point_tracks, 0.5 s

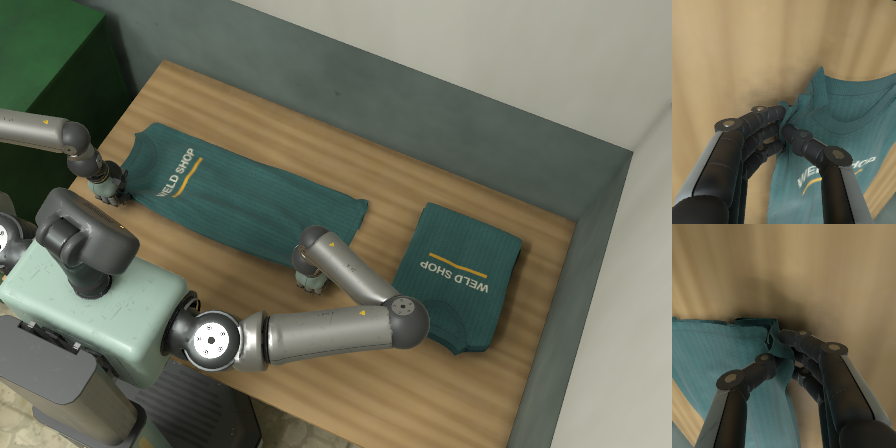R -48 134 1782, 5 25 97, -41 89 -21, 1, tips 0 -7 143, 23 3 144, 0 12 147, -23 5 145. L -574 -89 1861, 5 25 97, 41 -89 20, 1, tips 0 6 142, 23 -7 145, 0 -13 146, -23 -7 145. Base. Camera 1671, 6 -46 -88
0: (312.3, 266.8, 1.666)
1: (317.9, 271.9, 1.784)
2: (314.4, 279.5, 1.780)
3: (0.000, -0.007, 0.143)
4: (0.023, 0.003, 0.144)
5: (0.000, 0.012, 0.147)
6: (-0.023, 0.005, 0.145)
10: (102.0, 175.4, 1.745)
11: (120.9, 186.0, 1.863)
12: (117.1, 193.0, 1.859)
13: (0.000, 0.006, 0.142)
14: (0.023, -0.007, 0.145)
15: (0.000, -0.013, 0.146)
16: (-0.023, -0.007, 0.145)
base: (0.000, 0.000, 0.000)

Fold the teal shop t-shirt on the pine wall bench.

0: (312.1, 266.6, 1.663)
1: (317.4, 272.5, 1.781)
2: (313.2, 281.6, 1.775)
3: (0.000, -0.013, 0.144)
4: (0.023, 0.011, 0.147)
5: (0.000, 0.011, 0.147)
6: (-0.023, 0.011, 0.146)
10: (101.6, 175.2, 1.742)
11: (120.4, 185.9, 1.861)
12: (114.8, 195.8, 1.854)
13: (0.000, 0.015, 0.145)
14: (0.023, -0.013, 0.146)
15: (0.000, -0.014, 0.146)
16: (-0.023, -0.013, 0.146)
